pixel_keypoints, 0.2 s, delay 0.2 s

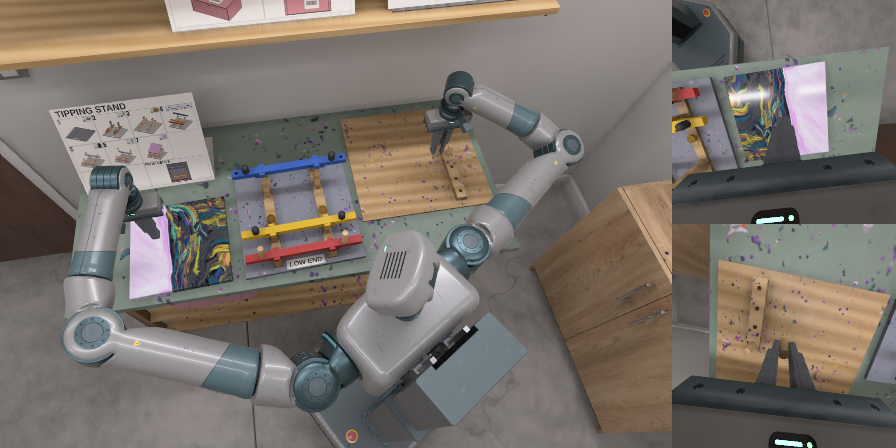R 326 -244 1350, -1 46 89, -98 18 -10, 16. L -500 26 1156, -1 46 89, -98 18 -11, 0. Base. Camera 1228, 1 -46 -89

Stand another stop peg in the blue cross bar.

R576339457573378460566379461 L302481500314515499324512500 B500500500
